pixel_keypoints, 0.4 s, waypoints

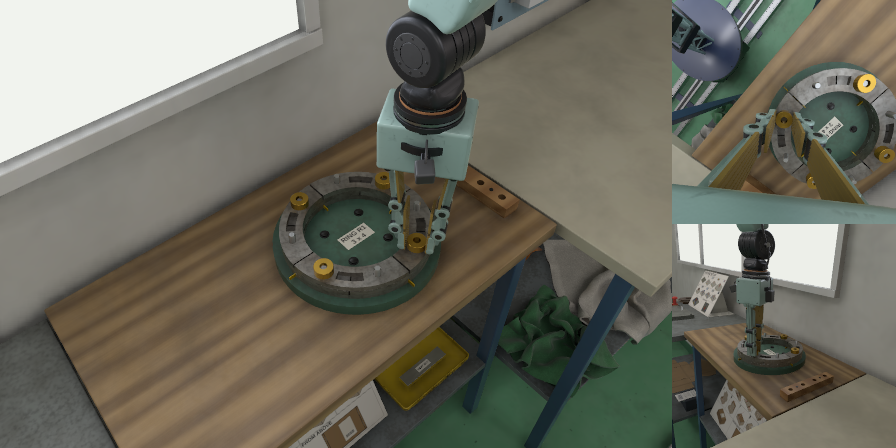R 129 16 894, 5 67 74, -96 -17 22, 31. Base. Camera 1585, -5 -67 -74

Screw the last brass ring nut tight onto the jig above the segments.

R585433499589527492570503507 B500500500
